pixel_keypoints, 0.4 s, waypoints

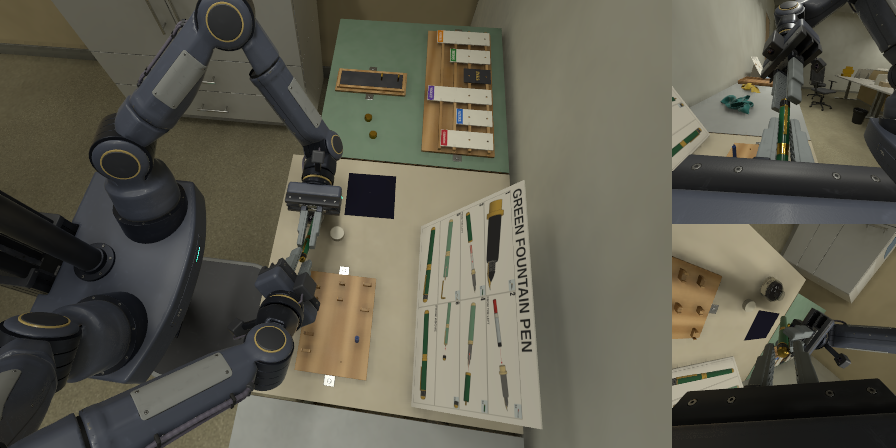R -66 68 705, 14 -51 85, -54 -76 -37, 22. L -58 35 744, -13 91 -40, -99 -11 9, 13. Base. Camera 895, -4 -41 -91

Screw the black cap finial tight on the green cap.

R448618500474556489455549512 L479446500463523500476526500 B500500500
